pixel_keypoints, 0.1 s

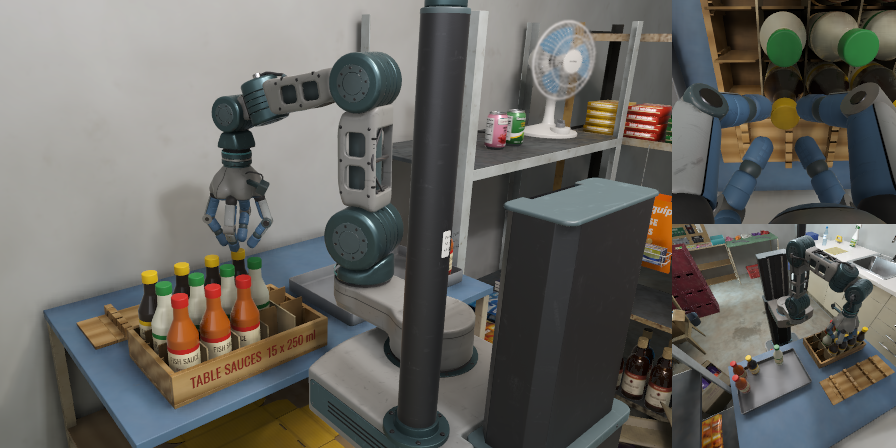R -204 32 1153, -4 95 32, -99 -7 8, 37, tips 0 -28 157, 28 0 156, 0 28 157, -28 0 157. Base. Camera 613, 1 -95 -32

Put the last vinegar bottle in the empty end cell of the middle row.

R409417497424503497395500498t500499500i501500501m500502501r499500501 B500500500
